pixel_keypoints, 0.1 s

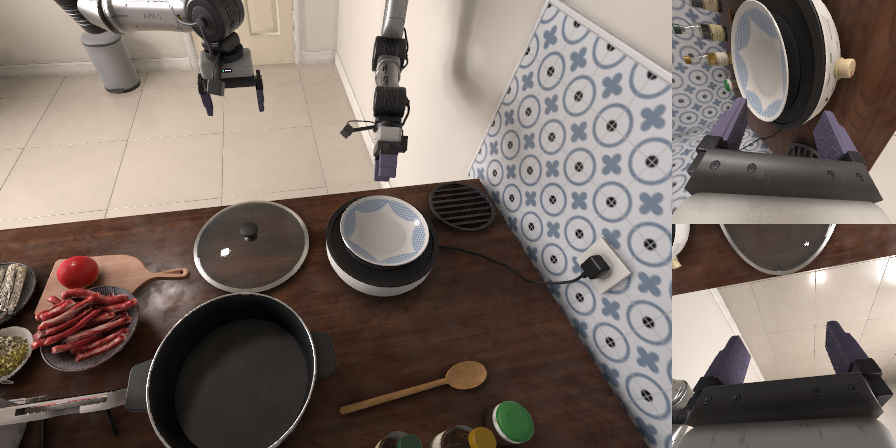R -212 -253 720, -4 62 78, -98 14 -16, 94. L 117 -120 826, -6 100 3, 0 -3 100, 82. Base. Camera 705, 4 -62 -78

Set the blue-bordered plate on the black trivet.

R387233500 L551359500545434479548431522
